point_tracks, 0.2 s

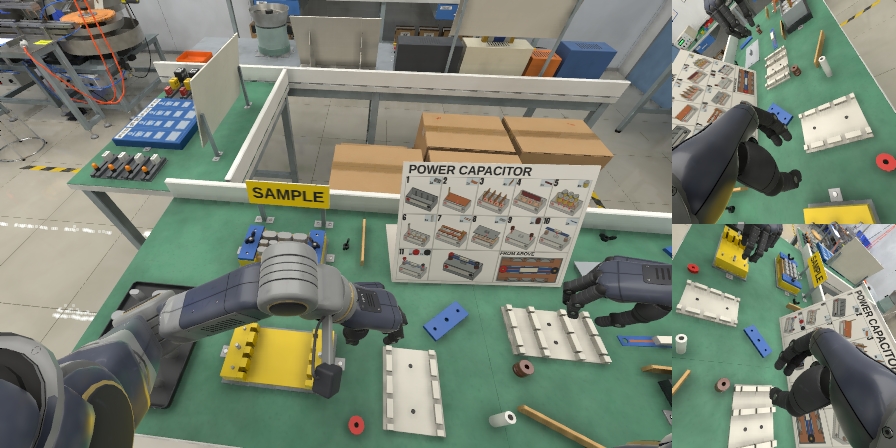R 408 146 457, 0 64 77, -85 -40 33, 23, tips 15 28 124, 24 66 125, 6 66 125, -10 41 66, -21 39 59. L 60 193 483, -1 64 77, -99 13 -12, 41, tips 15 -19 125, 24 -74 126, 6 -76 126, -10 -40 66, -21 -39 60. Base. Head 6 50. Camera 650, 0 -64 -77
0: (652.8, 276.8, 0.364)
1: (603.8, 320.4, 0.449)
2: (573.1, 306.8, 0.464)
3: (0.015, 0.028, 0.124)
4: (0.024, 0.066, 0.125)
5: (0.006, 0.066, 0.125)
6: (-0.010, 0.041, 0.066)
7: (-0.021, 0.039, 0.059)
10: (378.9, 306.7, 0.391)
11: (352.5, 339.0, 0.479)
12: (387.2, 332.8, 0.486)
13: (0.015, -0.019, 0.125)
14: (0.024, -0.074, 0.126)
15: (0.006, -0.076, 0.126)
16: (-0.010, -0.040, 0.066)
17: (-0.021, -0.039, 0.060)
base: (0.000, 0.000, 0.000)
head: (0.110, 0.874)

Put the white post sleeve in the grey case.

0: (653.0, 276.9, 0.364)
1: (603.9, 320.4, 0.449)
2: (573.1, 306.8, 0.464)
10: (421.7, 326.6, 0.383)
11: (387.4, 354.6, 0.472)
12: (422.1, 350.4, 0.477)
13: (0.015, -0.018, 0.125)
14: (0.024, -0.072, 0.126)
15: (0.006, -0.075, 0.126)
